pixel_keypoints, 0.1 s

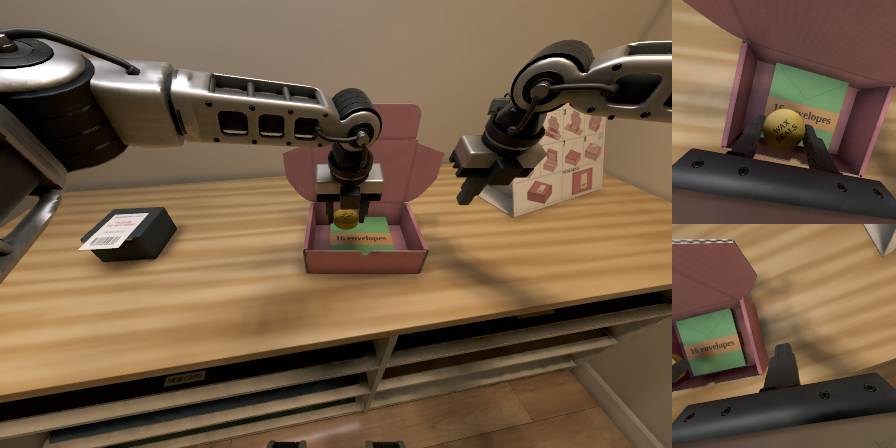R 249 -51 432, 0 57 82, 100 0 0, 0. L 21 -16 465, -1 57 82, 100 -2 2, 52. Base. Head 0 40. Camera 402, 0 -76 -65

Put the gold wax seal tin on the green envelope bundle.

R665379500 L530433571539492555510492559 B500500500
